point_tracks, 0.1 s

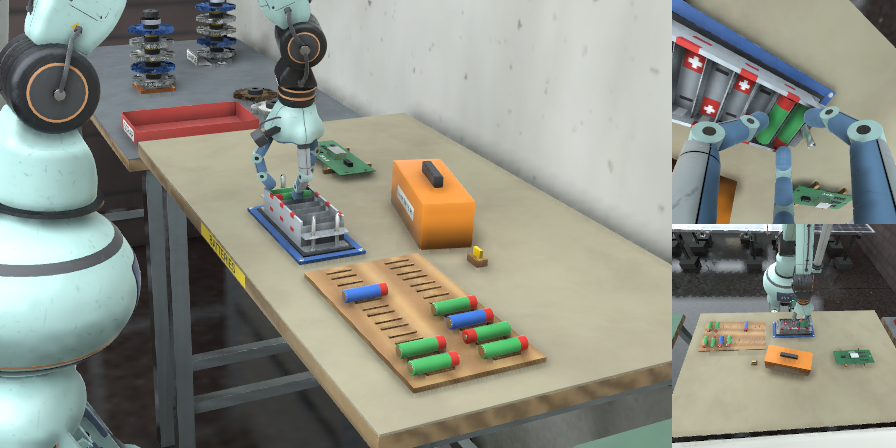R -74 -68 1599, -8 85 52, -40 -50 76, 43, tips 0 -26 147, 29 15 146, -26 14 147. Base. Camera 629, 2 -92 -39
0: (294.3, 116.2, 1.537)
1: (297.2, 191.2, 1.575)
2: (283.2, 173.3, 1.623)
3: (0.000, -0.026, 0.147)
4: (0.029, 0.015, 0.146)
5: (-0.026, 0.014, 0.147)
base: (0.000, 0.000, 0.000)

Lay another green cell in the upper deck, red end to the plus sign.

0: (296.4, 106.7, 1.526)
1: (299.4, 182.4, 1.565)
2: (285.2, 164.7, 1.612)
4: (0.026, 0.015, 0.147)
5: (-0.026, 0.015, 0.147)
